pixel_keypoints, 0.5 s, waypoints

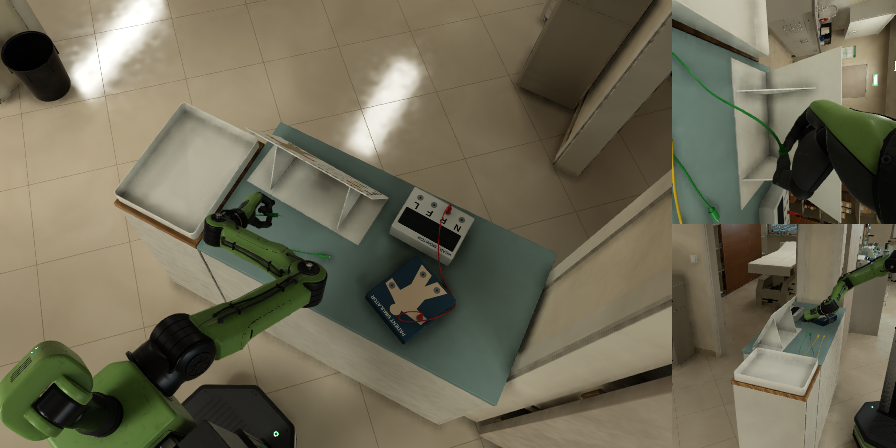R -178 -25 1655, 69 27 68, 0 -93 37, 1, tips 18 34 106, 18 57 108, 7 44 65, -10 43 58. Base. Camera 2526, 3 -39 -92

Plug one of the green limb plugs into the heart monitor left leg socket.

R403467500437488501437482499t500505498i501495497m500500499r500499500 B500500329
